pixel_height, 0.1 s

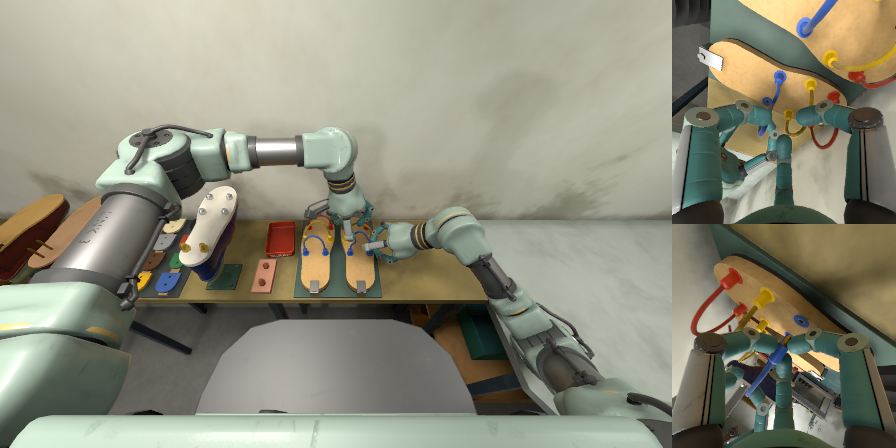R 94 514 365, -62 71 34, -22 26 -94, 12, tips 0 -16 132, 11 6 132, -11 7 132. L 43 461 383, 20 98 -1, -82 17 55, 29, tips 0 23 132, 20 -11 133, -20 -11 133. Base. Head 0 49. Camera 581, 0 75 66, 100 0 0

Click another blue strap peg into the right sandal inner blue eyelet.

R374254056498502502488t500505497i499497499m501497499 L351228120500500500501t500501500i501499500m500500500 B500500500
